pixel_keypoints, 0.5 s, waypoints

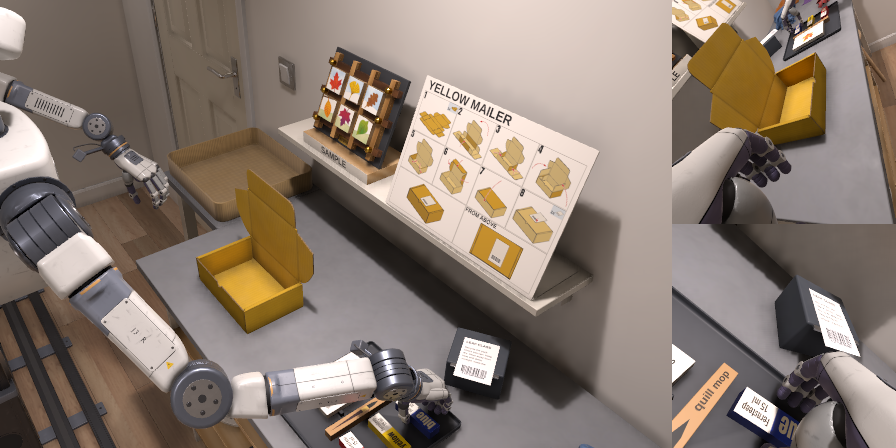R 164 375 1273, 0 82 58, 76 -37 52, 46, tips 15 16 124, 21 77 125, 4 77 125, -12 78 121, -27 80 109. L -498 -60 1661, 9 83 55, -91 -16 39, 50, tips 15 -14 124, 21 -79 126, 4 -79 125, -12 -80 122, -27 -82 109. Base. Camera 1899, -1 -81 -58

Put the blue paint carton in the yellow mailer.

R583722507566796505591767508t500499500i500500500m500500500r500500500l500500500 L299405500300462501323468499t500500500i500500500m500499501r500500500l500500500 B500500500
